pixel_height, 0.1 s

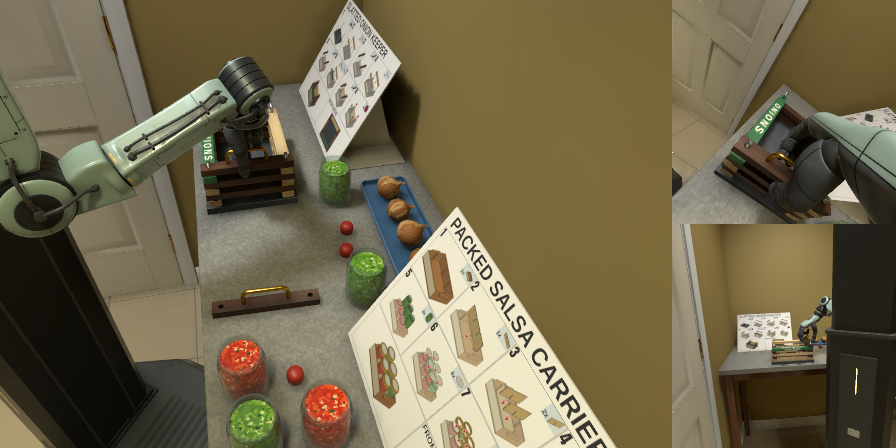R -182 592 824, 1 100 1, -24 -1 97, 36, tips 19 29 148, 31 83 150, 8 83 150, -13 49 79. Base. Camera 711, 1 68 73, 100 -2 0

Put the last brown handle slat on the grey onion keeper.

R241153136500500500499t500500500i500500500m500500500r500500499 B500500500
